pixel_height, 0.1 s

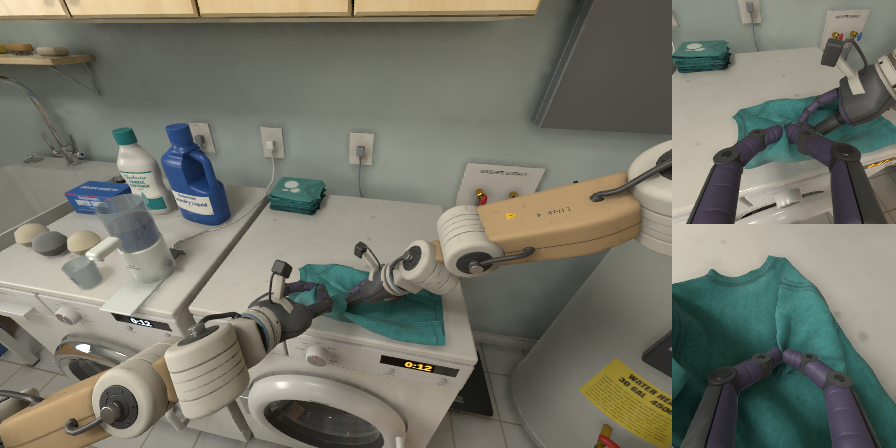R 38 470 394, -43 78 45, 68 -4 73, 0, tips 0 -9 144, 0 5 144. L -38 381 328, 39 44 81, 91 -5 -41, 0, tips 0 9 144, 0 -7 144. Base. Head -3 36. Camera 491, 0 58 81, 100 0 0

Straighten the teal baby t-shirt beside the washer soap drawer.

R352290023t500515492i500478488 L314288109t500484492i500522488
